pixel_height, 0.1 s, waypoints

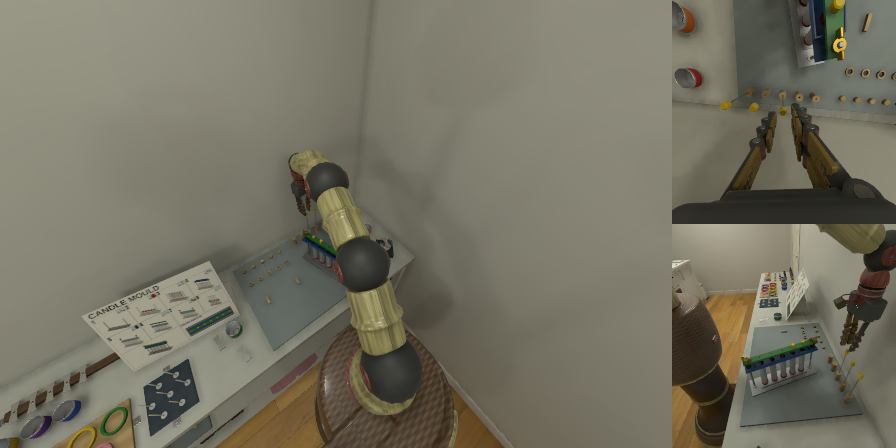R -155 824 803, 0 100 0, -71 0 -71, 24. Base. Camera 1057, 0 76 65, 100 0 0

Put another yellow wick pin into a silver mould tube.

R305209227 B500500500
